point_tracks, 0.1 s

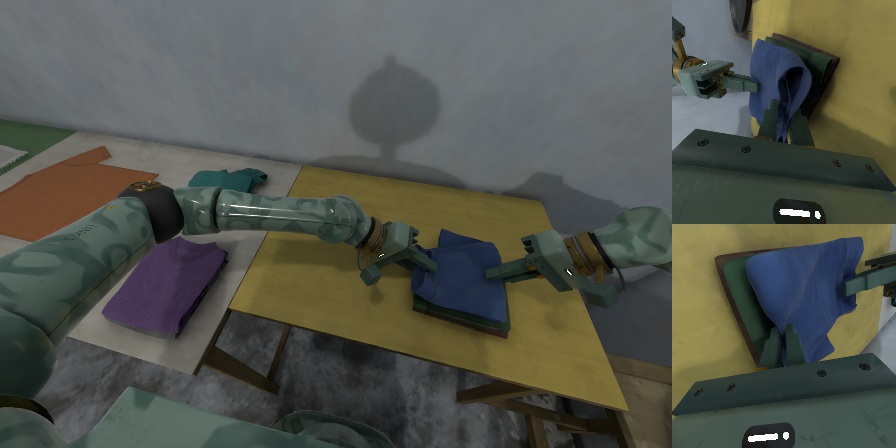R 314 102 472, -59 41 70, -76 -58 -31, 8. L 178 87 478, 84 46 27, -47 41 78, 17. Base. Camera 1263, 0 -63 -77
0: (573.1, 256.2, 0.388)
1: (498.8, 278.7, 0.477)
2: (490.9, 271.4, 0.468)
10: (376.5, 239.8, 0.446)
11: (417.8, 268.9, 0.493)
12: (431.8, 264.0, 0.464)
base: (0.000, 0.000, 0.000)

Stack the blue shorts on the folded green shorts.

0: (573.3, 256.3, 0.388)
1: (498.5, 278.3, 0.476)
2: (491.5, 271.9, 0.469)
10: (370.3, 238.8, 0.450)
11: (412.5, 267.6, 0.495)
12: (425.0, 263.0, 0.469)
